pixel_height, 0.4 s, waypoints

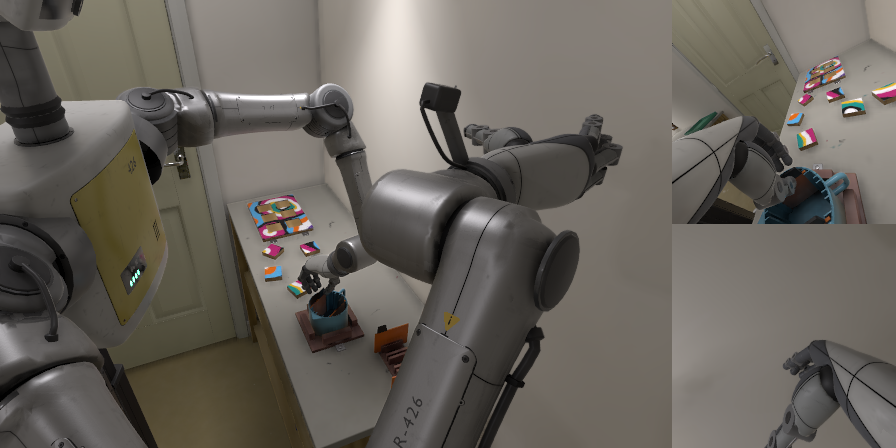R 209 183 452, 21 7 98, 98 -2 -21, 104, tips 9 -10 133, 25 112 135, 7 113 135, -11 113 131. L -53 802 882, -5 99 9, 80 9 -59, 15, tips 16 -37 133, 24 -69 134, 7 -68 133, -11 -73 131. Camera 917, -1 56 83, 100 2 0

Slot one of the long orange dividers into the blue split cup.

R530128734 L329283153494470502508t499505501i500498501m500497502r500502500
